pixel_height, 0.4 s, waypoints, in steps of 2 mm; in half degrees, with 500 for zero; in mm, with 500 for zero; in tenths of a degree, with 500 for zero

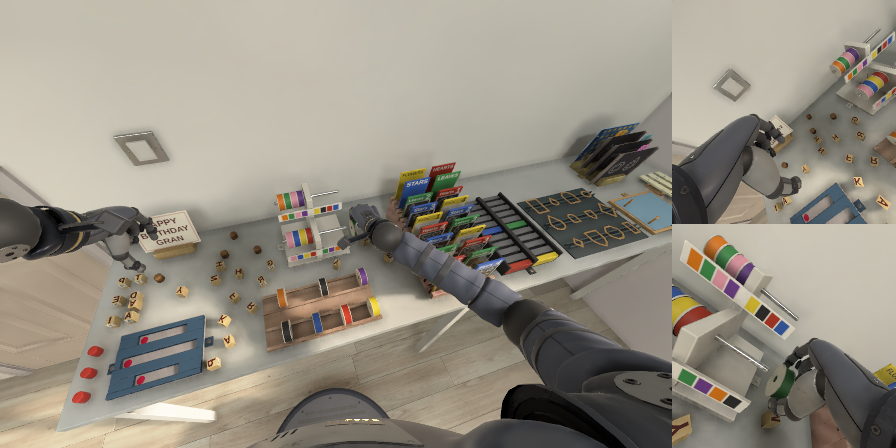R 61 614 502, -10 94 33, -27 -34 90, 30, tips 15 15 125, 15 77 126, 6 45 63, -10 42 56, -22 42 51. L -368 400 268, 0 100 0, 13 0 -99, 38, tips 15 -10 124, 15 -83 125, 6 -43 74, -10 -41 66, -22 -40 59. Base. Camera 1506, 0 77 64, 100 0 0

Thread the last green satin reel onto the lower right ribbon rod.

R351224445502500501485t501519497i502482497m500500500r499501499l500500500 L145249553500500500501t500500500i500500500m500500500r500500499l500500500
